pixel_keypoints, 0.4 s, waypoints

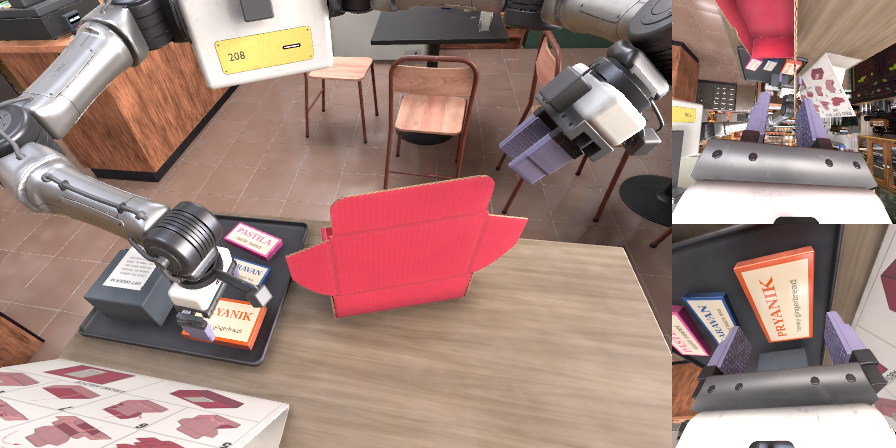R -201 135 581, -2 67 74, -21 72 -66, 92. L 224 -79 419, -58 56 59, -10 67 -74, 35. Camera 1434, -8 -69 -72

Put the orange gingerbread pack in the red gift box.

R360555502393577501364665502 L814254432709408422683365418
